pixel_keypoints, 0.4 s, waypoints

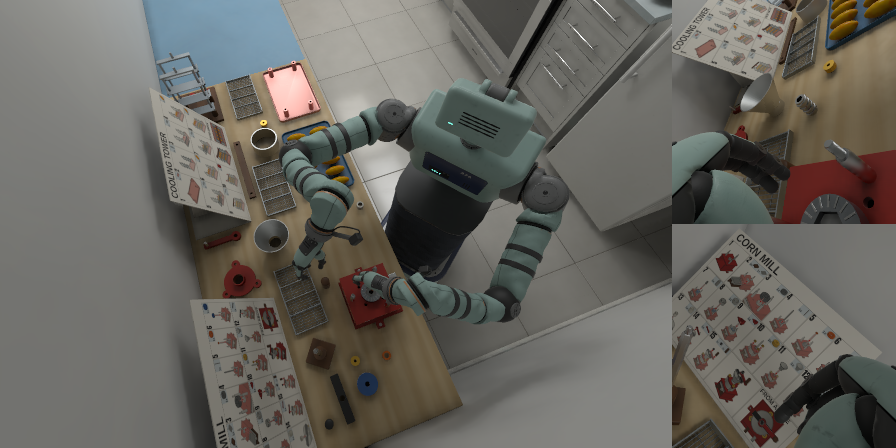R -57 114 811, 13 56 82, -81 54 -25, 20, tips 13 17 104, 14 61 105, 5 37 62. L 99 170 913, 1 40 91, 88 43 -20, 64, tips 13 -1 104, 18 -78 105, 3 -78 105. Base. Camera 1047, -3 -39 -92

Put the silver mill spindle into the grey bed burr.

R466590570485625543468635548t500499500i500502501m499500501 L556577455562600467536580462t500500500i500499500m501500500 B500500500
